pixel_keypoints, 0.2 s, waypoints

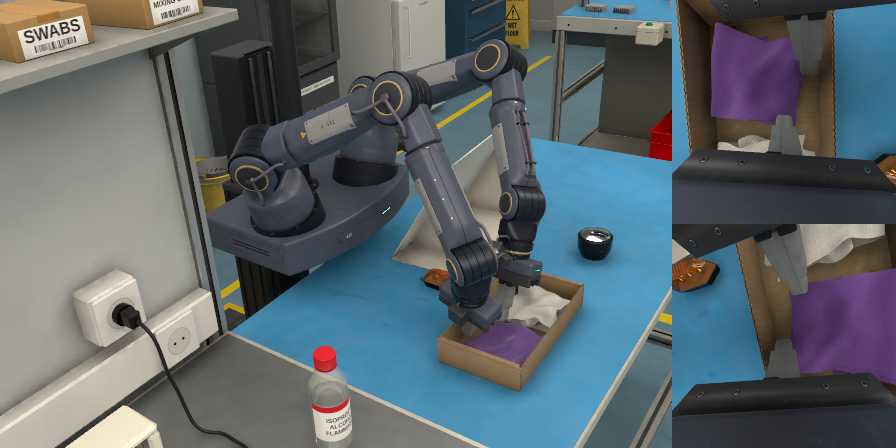R 258 203 1373, 12 62 78, 70 50 -51, 0. L 331 179 1407, -13 97 21, -71 -23 66, 0. Base. Camera 880, -8 -88 -47

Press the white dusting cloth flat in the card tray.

R636593503630637503640649501 L676537503661621501670625501 B500500500
